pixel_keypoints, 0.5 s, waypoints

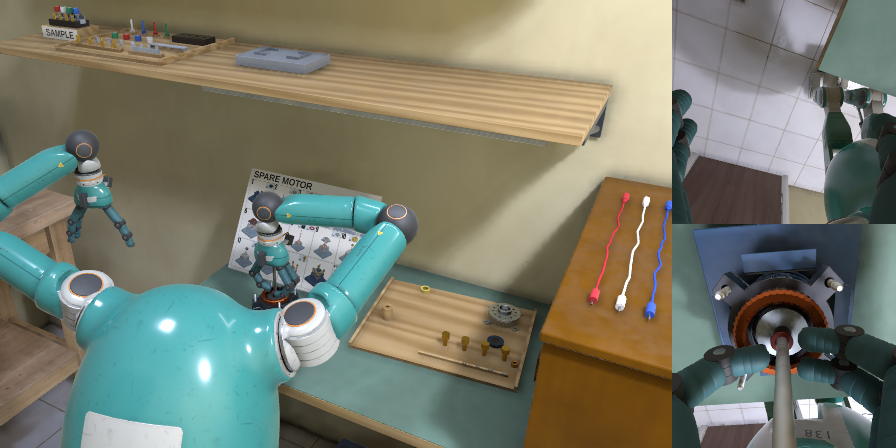R -151 169 1534, 2 89 46, 87 21 -45, 18, tips 0 -18 129, 12 17 130, -12 16 130. L -563 34 1497, 0 89 46, 98 10 -20, 126, tips 0 75 145, 12 -74 147, -12 -74 147. Camera 1815, 0 -89 -46

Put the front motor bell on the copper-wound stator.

R438500478429561484453571474t500482505i500521508m500521508 L257452500
